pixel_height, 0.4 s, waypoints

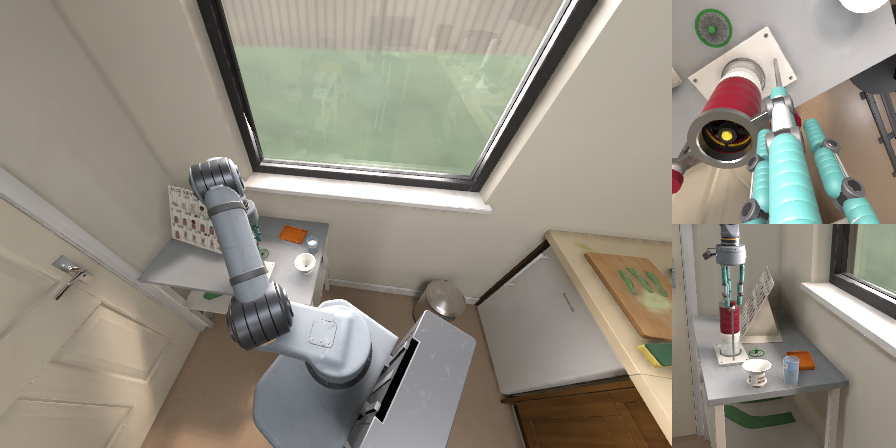R -334 737 554, -1 100 0, 100 1 7, 37. Base. Camera 989, 0 75 67, 100 0 0

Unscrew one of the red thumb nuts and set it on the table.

R253242255500436500484 B500500500
